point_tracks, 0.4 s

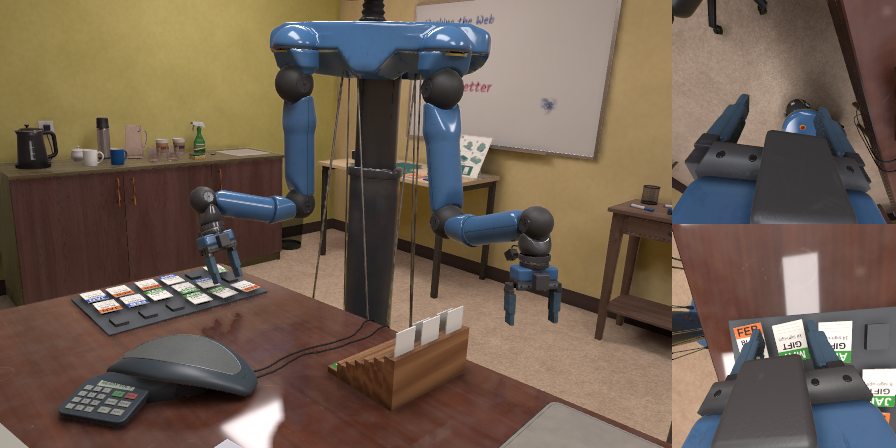R -302 145 1499, 31 95 -3, -68 20 -71, 61. L 453 217 1248, 1 99 16, -99 3 -10, 94. Base. Camera 598, 3 -97 -25
0: (213.2, 234.1, 1.502)
1: (238.1, 271.2, 1.527)
2: (214.2, 279.1, 1.470)
10: (532.9, 266.4, 1.228)
11: (506.8, 317.9, 1.242)
12: (553.9, 315.6, 1.254)
base: (0.000, 0.000, 0.000)

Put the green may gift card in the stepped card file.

0: (206.8, 238.8, 1.524)
1: (230.0, 275.9, 1.553)
2: (207.2, 283.2, 1.492)
10: (532.9, 266.4, 1.228)
11: (506.7, 318.0, 1.242)
12: (553.9, 315.6, 1.254)
